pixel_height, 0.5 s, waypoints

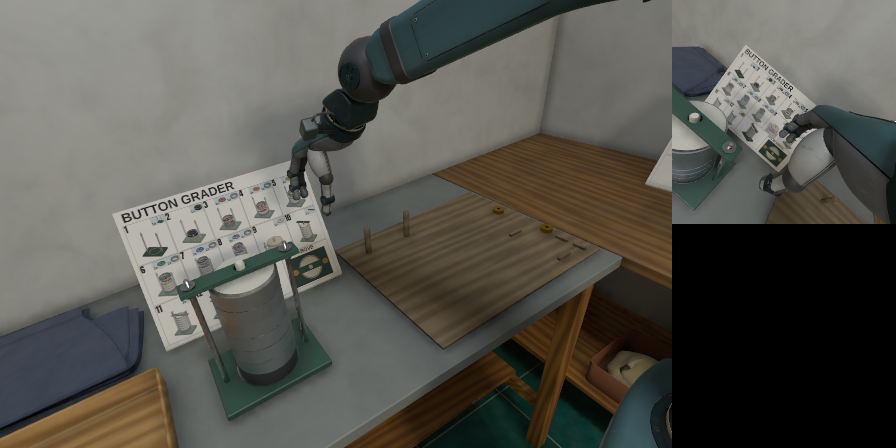R -71 283 559, -12 99 -8, -58 0 81, 65, tips 15 7 124, 24 87 126, 7 89 125. Base. Camera 586, -6 51 86, 99 11 0

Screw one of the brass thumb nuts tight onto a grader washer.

R378183272502526496475t500511500i500487500m500487500
